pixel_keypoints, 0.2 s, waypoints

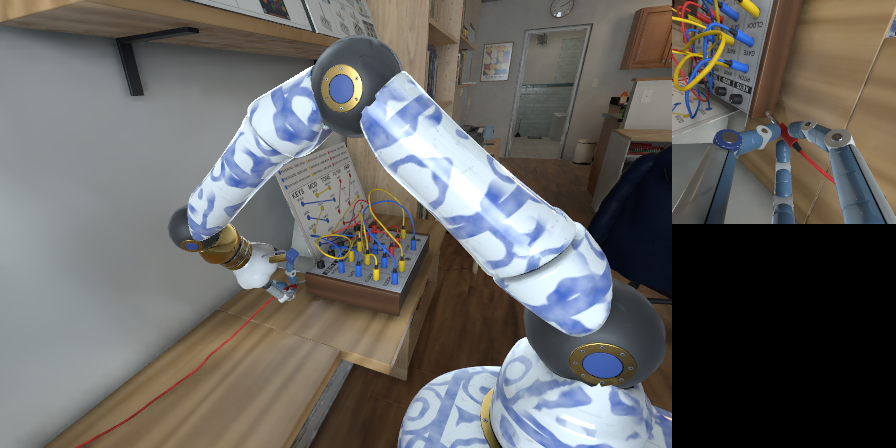R -101 130 683, 46 49 74, -50 83 -24, 12, tips 0 -13 145, 13 6 145, -13 6 146. Base. Camera 459, -4 -92 -39

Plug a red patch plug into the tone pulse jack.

R426526485461570475453584475t500500499i497499499m503500499 B500500500
